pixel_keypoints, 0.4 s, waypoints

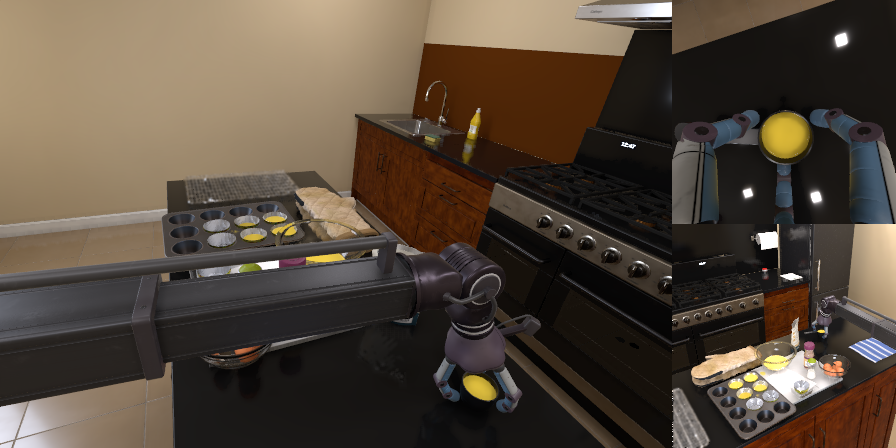R 242 276 596, 25 84 48, -39 54 -75, 66, tips 0 -40 146, 36 21 147, -36 21 147. Camera 1463, 7 -88 -46

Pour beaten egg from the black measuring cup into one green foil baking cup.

R636669500642714492638771509t500508500i494496500m506496500
